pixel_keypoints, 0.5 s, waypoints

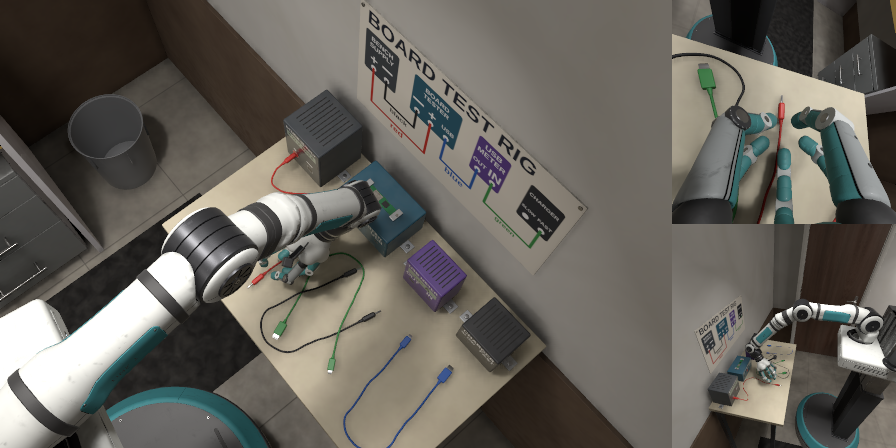R -120 78 1394, -63 45 63, -3 -82 57, 39, tips 0 -28 147, 26 -8 147, 16 22 147, -16 22 147, -26 -8 147. Base. Camera 1369, -1 -39 -92

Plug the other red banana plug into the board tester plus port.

R453531512420588511420556509t500500500i499500500m500499500r500500500l500500500 B500500500
